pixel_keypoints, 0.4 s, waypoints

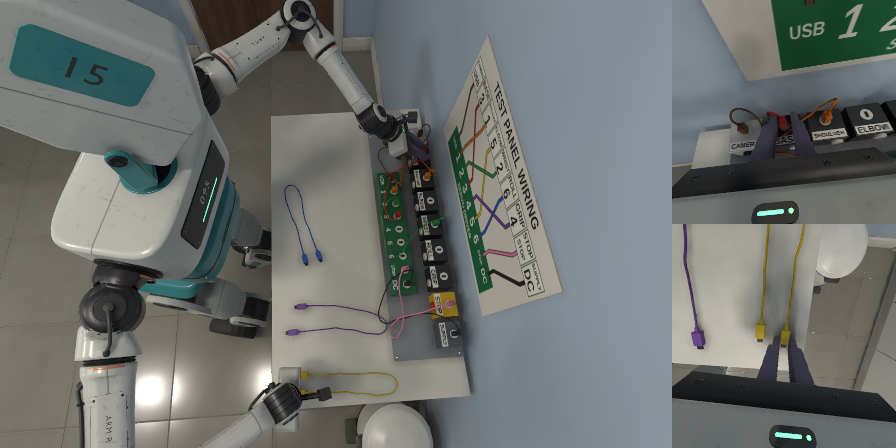R -108 445 957, 0 35 93, 0 93 -35, 15. L 276 -225 1137, 70 21 68, 7 93 -36, 24. Base. Camera 1069, 1 -36 -93

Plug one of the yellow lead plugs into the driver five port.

R452756500458743498457756503 L565370500588403499585381502 B500500500
